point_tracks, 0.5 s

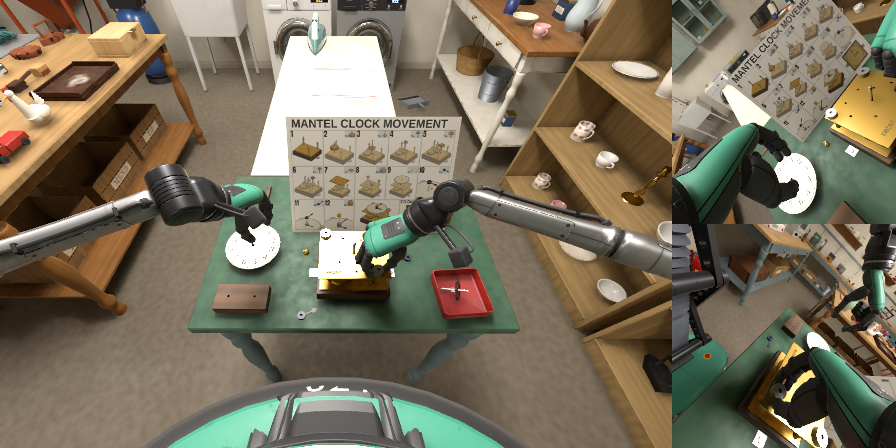R 91 93 590, 1 61 79, -100 8 -5, 17, tips 14 31 124, 23 64 125, 6 61 125, -10 40 59, -21 40 54. L -162 9 577, 0 61 79, -34 74 -58, 34, tips 15 -22 125, 23 -71 126, 6 -71 125, -10 -40 66, -22 -39 59. Base. Head 0 52. Camera 1489, 0 -62 -78
0: (385.6, 233.6, 0.496)
1: (386.5, 266.1, 0.591)
2: (369.2, 267.6, 0.589)
3: (0.014, 0.031, 0.124)
4: (0.023, 0.064, 0.125)
5: (0.006, 0.061, 0.125)
6: (-0.010, 0.040, 0.059)
7: (-0.021, 0.040, 0.054)
10: (241.3, 185.2, 0.482)
11: (249.7, 237.3, 0.561)
12: (262.9, 217.5, 0.592)
13: (0.015, -0.022, 0.125)
14: (0.023, -0.071, 0.126)
15: (0.006, -0.071, 0.125)
16: (-0.010, -0.040, 0.066)
17: (-0.022, -0.039, 0.059)
base: (0.000, 0.000, 0.000)
head: (0.002, 0.899)

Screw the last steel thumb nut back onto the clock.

0: (385.8, 234.4, 0.495)
1: (381.4, 271.4, 0.584)
2: (374.0, 264.1, 0.595)
3: (0.018, 0.044, 0.120)
4: (0.023, 0.059, 0.124)
5: (0.006, 0.056, 0.123)
6: (-0.011, 0.042, 0.056)
7: (-0.021, 0.040, 0.052)
10: (241.3, 185.2, 0.482)
11: (249.7, 237.3, 0.561)
12: (262.8, 217.6, 0.592)
17: (-0.021, -0.039, 0.059)
head: (0.000, 0.898)
